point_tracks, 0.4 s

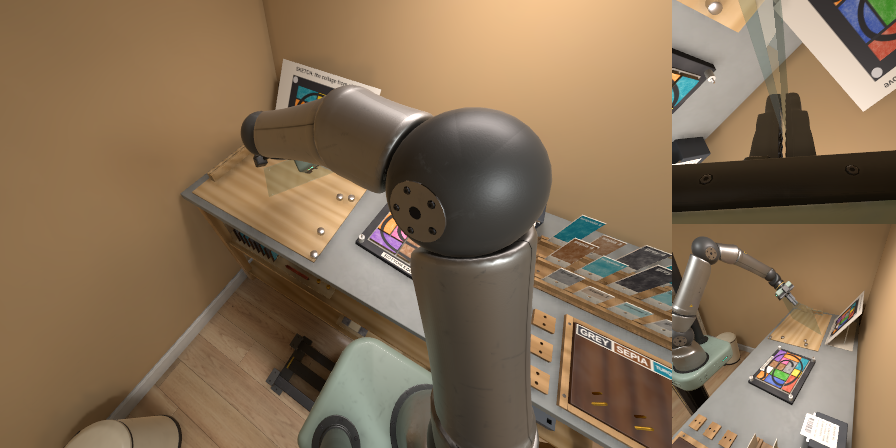R -36 -186 641, 41 -13 90, -42 -91 6, 3. Base. Camera 690, 0 -57 -82
0: (295.4, 143.3, 0.533)
1: (323.0, 154.6, 0.640)
2: (319.3, 146.7, 0.642)
base: (0.000, 0.000, 0.000)

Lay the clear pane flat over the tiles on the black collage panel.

0: (323.2, 191.8, 0.559)
1: (354.7, 189.4, 0.650)
2: (354.9, 181.5, 0.644)
